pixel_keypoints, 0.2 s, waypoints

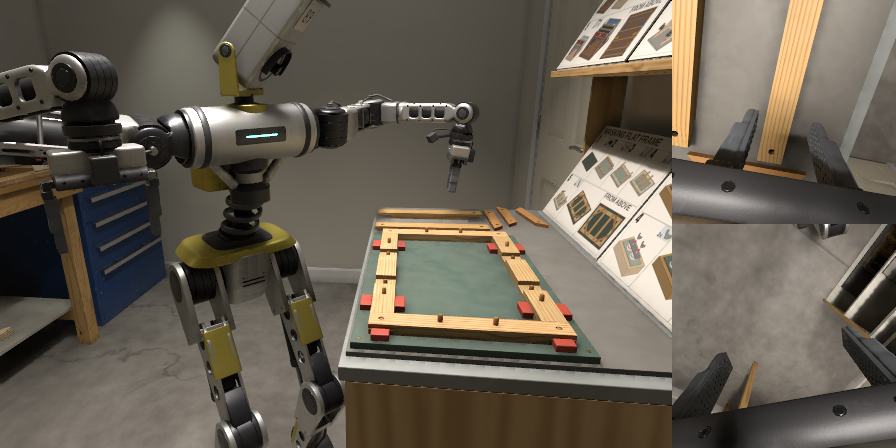R -315 14 629, 2 96 29, 80 -19 57, 110. L 337 -111 1310, -12 95 30, 15 -29 95, 50. Base. Camera 1234, -2 -96 -29

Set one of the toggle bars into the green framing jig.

L614390506 B500500500
